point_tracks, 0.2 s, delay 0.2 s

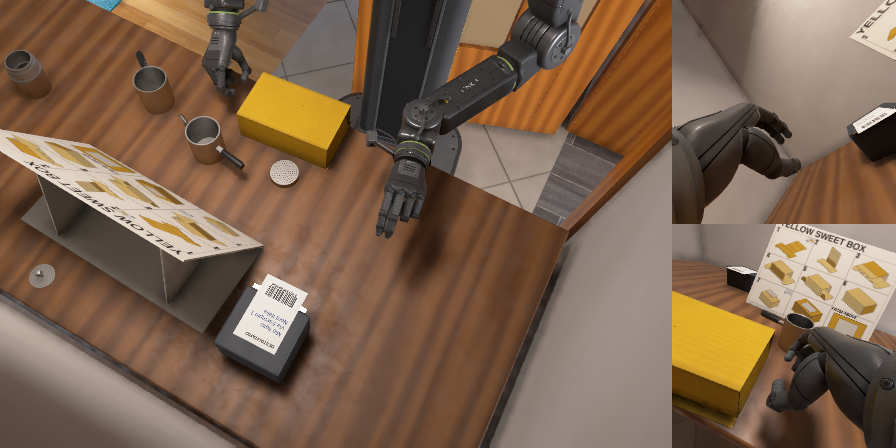R -194 -273 1135, 30 65 70, -47 74 -49, 17, tips 14 19 90, 14 60 92, 5 37 62, -8 34 56, -18 33 50. L 80 6 921, -26 95 19, 11 -17 98, 29, tips 13 -18 104, 20 -60 106, 5 -60 105, -9 -34 55, -18 -33 50. Base. Camera 1758, 3 -42 -91
0: (211.4, 34.6, 1.051)
1: (243.4, 81.7, 1.144)
2: (233.2, 93.1, 1.126)
3: (0.014, 0.019, 0.090)
4: (0.014, 0.060, 0.092)
5: (0.005, 0.037, 0.062)
6: (-0.008, 0.034, 0.056)
7: (-0.018, 0.033, 0.050)
10: (404.8, 155.4, 0.898)
11: (384.3, 224.1, 0.945)
12: (383.6, 229.3, 0.897)
13: (0.013, -0.018, 0.104)
14: (0.020, -0.060, 0.106)
15: (0.005, -0.060, 0.105)
16: (-0.009, -0.034, 0.055)
17: (-0.018, -0.033, 0.050)
base: (0.000, 0.000, 0.000)

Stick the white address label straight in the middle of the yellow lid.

0: (211.3, 34.9, 1.051)
1: (243.4, 81.9, 1.144)
2: (233.1, 93.4, 1.126)
3: (0.014, 0.018, 0.090)
10: (404.8, 166.8, 0.893)
11: (387.4, 238.8, 0.928)
12: (387.4, 241.7, 0.879)
16: (-0.009, -0.033, 0.054)
17: (-0.017, -0.033, 0.050)
